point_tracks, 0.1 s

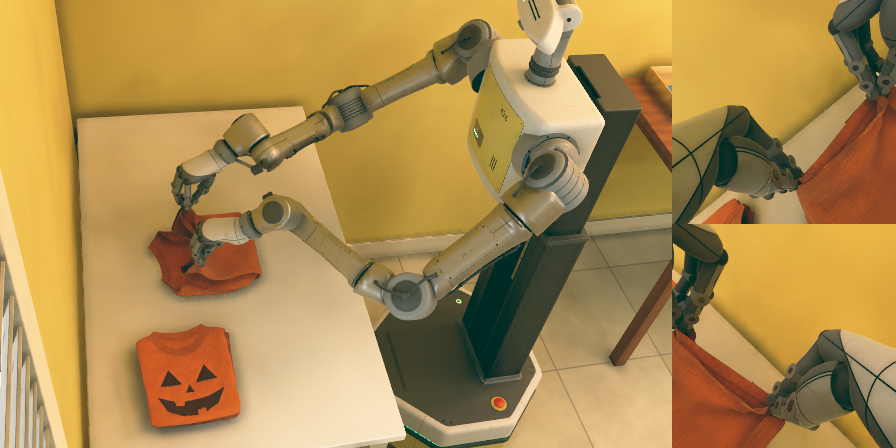R -362 -48 2001, -38 74 56, -77 8 -63, 0, tips 18 46 135, 26 52 135, 5 54 137, -11 52 131. L -308 70 1908, -41 64 65, 91 22 36, 0, tips 18 -49 135, 27 -56 136, 8 -49 134, -11 -51 132. Base. Camera 2365, 12 -68 -72
0: (200.5, 164.7, 1.935)
1: (189.7, 202.8, 2.008)
2: (182.4, 203.4, 1.995)
3: (0.018, 0.046, 0.135)
4: (0.026, 0.052, 0.135)
5: (0.005, 0.054, 0.137)
6: (-0.011, 0.052, 0.131)
10: (218.8, 220.0, 1.830)
11: (206.3, 254.0, 1.912)
12: (198.0, 252.1, 1.905)
13: (0.018, -0.049, 0.135)
14: (0.027, -0.056, 0.136)
15: (0.008, -0.049, 0.134)
16: (-0.011, -0.051, 0.132)
base: (0.000, 0.000, 0.000)

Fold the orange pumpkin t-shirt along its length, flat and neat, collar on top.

0: (200.5, 164.8, 1.935)
1: (189.8, 202.9, 2.008)
2: (182.5, 203.4, 1.995)
3: (0.023, 0.084, 0.114)
4: (0.019, 0.032, 0.124)
5: (0.005, 0.040, 0.128)
10: (217.8, 219.7, 1.830)
11: (205.4, 253.6, 1.912)
12: (197.0, 251.8, 1.905)
13: (0.024, -0.088, 0.113)
14: (0.019, -0.031, 0.124)
15: (0.006, -0.042, 0.130)
16: (-0.011, -0.051, 0.131)
